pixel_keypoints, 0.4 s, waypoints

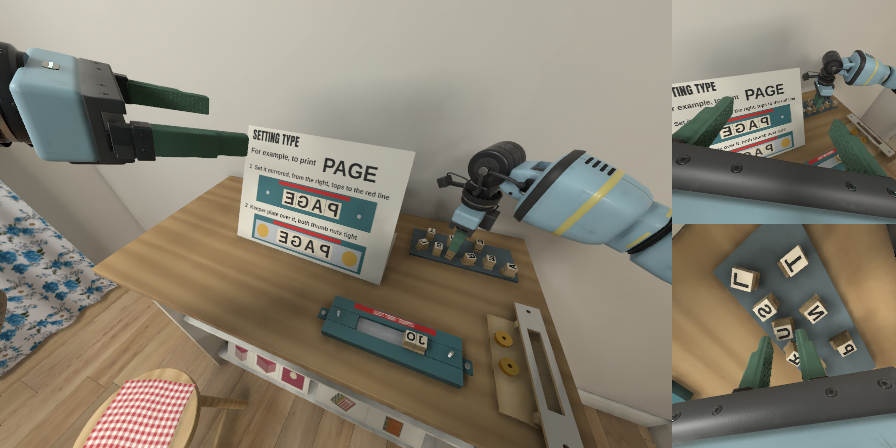R 297 47 548, 2 75 66, 69 -49 53, 27. L -133 -112 244, 73 -17 67, 61 60 -52, 110. Base. Camera 1273, 0 -75 -66

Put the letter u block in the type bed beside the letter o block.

R633481536612544532619528530 L200312500 B500500500
